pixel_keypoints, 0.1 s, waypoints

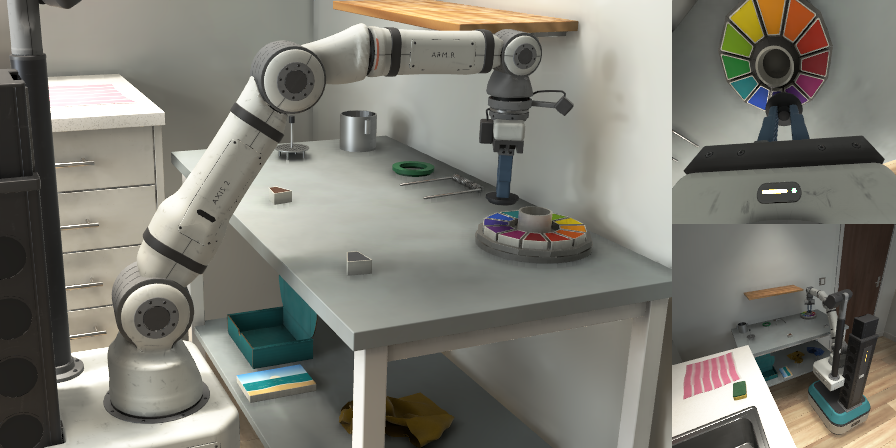R 279 -60 1503, -2 95 31, -13 30 -94, 16. Base. Camera 498, 1 -95 -31

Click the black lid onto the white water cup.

R704332500697435497699442502 B500500500
